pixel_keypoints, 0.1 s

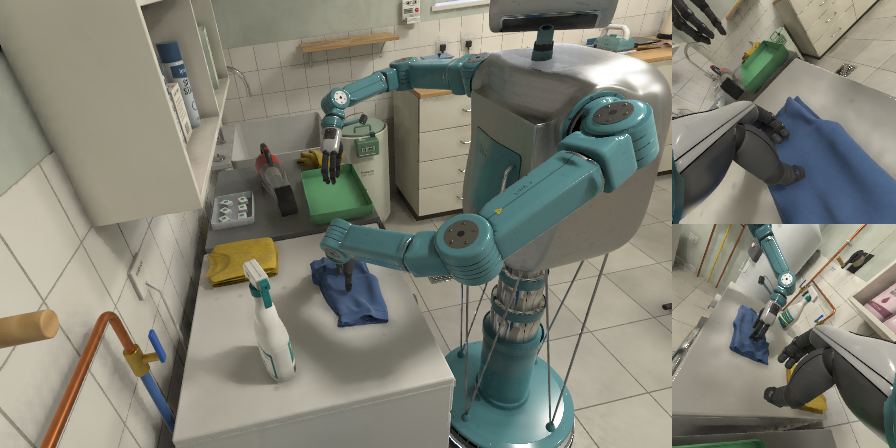R -5 -138 1177, 6 92 40, -27 40 -88, 44, tips 15 18 124, 21 76 125, 4 76 125. L 27 139 1045, 10 84 54, 15 52 -84, 50, tips 15 -14 125, 21 -79 126, 4 -79 125. Base. Camera 1555, -10 -84 -53

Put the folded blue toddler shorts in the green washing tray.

R495365503500422502494432502t500500500i500500500m500500499 L505524503512594503507568503t500500499i500500499m500500500
